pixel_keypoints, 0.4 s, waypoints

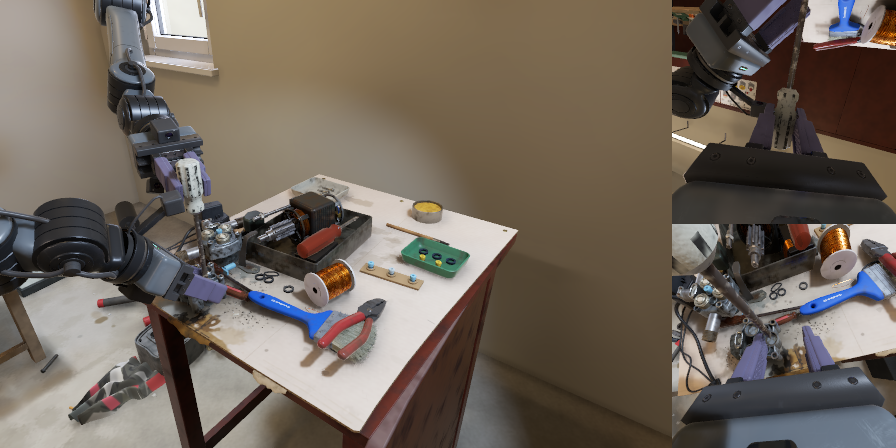R -197 90 641, 45 36 82, 76 33 -56, 50. L -201 -52 594, 56 60 -57, 81 -27 52, 28. Base. Camera 440, 1 -88 -47

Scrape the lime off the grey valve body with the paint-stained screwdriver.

R302557507356581502381607506 L326384503362445491349451516 B500500500
